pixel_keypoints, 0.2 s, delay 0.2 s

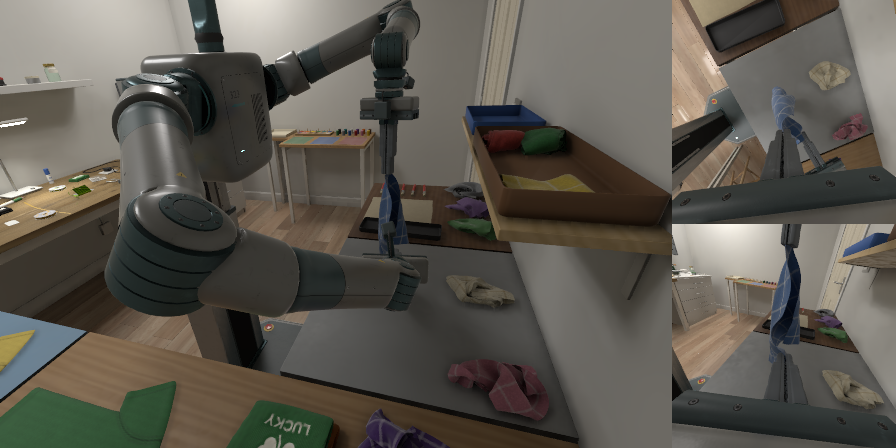R 140 74 780, 17 -10 98, 99 3 -17, 2. L 128 -137 796, 4 92 39, 84 18 -51, 2. Camera 1377, -5 -89 -46

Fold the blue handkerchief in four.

R539548416538547430551549425 L547350509547426499543425497
